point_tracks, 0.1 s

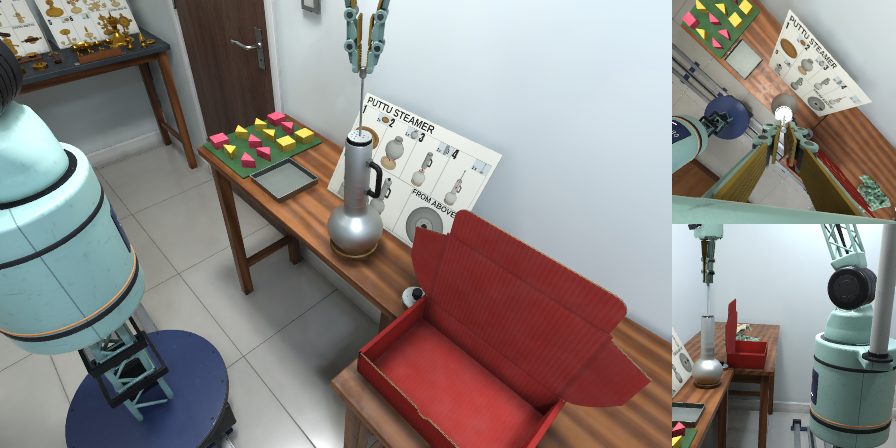R 51 -299 711, -1 73 68, 98 14 -14, 12. Camera 744, 1 -73 -68
0: (367.3, -20.2, 0.629)
1: (354.3, 55.9, 0.713)
2: (372.0, 57.3, 0.708)

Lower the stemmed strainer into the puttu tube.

0: (366.1, -12.2, 0.637)
1: (354.7, 62.2, 0.720)
2: (369.6, 63.5, 0.716)
